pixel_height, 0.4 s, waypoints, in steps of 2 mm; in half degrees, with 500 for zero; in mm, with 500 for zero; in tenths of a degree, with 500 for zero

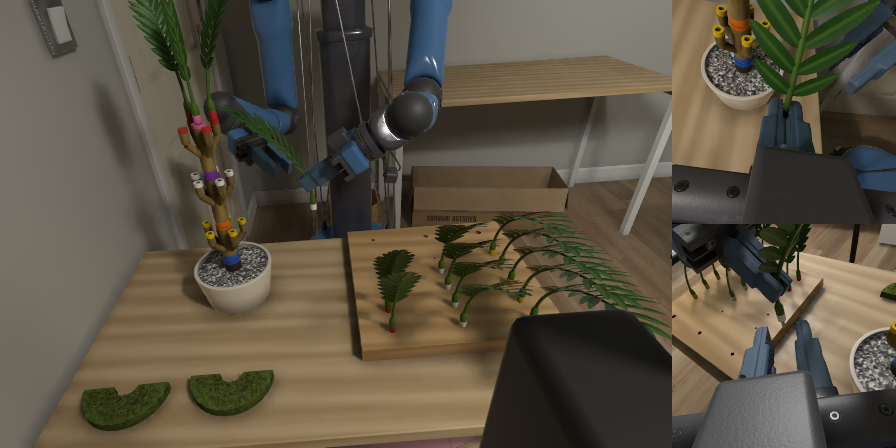R -132 345 746, 63 36 -69, -74 0 -68, 22. L -72 349 688, -84 55 4, 5 0 100, 4. Base. Camera 1264, -3 55 84, 100 6 0

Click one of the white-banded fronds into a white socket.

R272180452499469499500 L288175463500530499496 B500500500
